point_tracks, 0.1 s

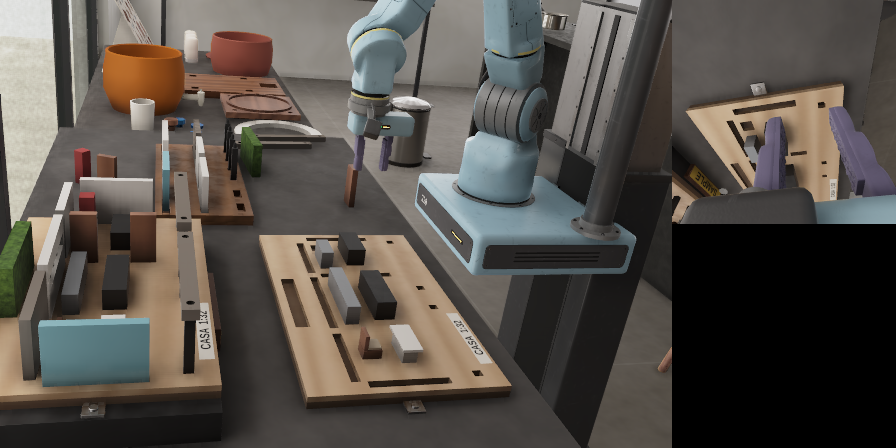R 43 -104 1196, -11 91 39, 96 0 28, 34. Base. Camera 508, 11 -91 -40
0: (369.7, 91.8, 1.150)
1: (345.3, 161.2, 1.189)
2: (375.6, 161.9, 1.204)
base: (0.000, 0.000, 0.000)

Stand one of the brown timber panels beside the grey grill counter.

0: (365.3, 84.2, 1.200)
1: (342.1, 151.1, 1.239)
2: (371.2, 151.8, 1.254)
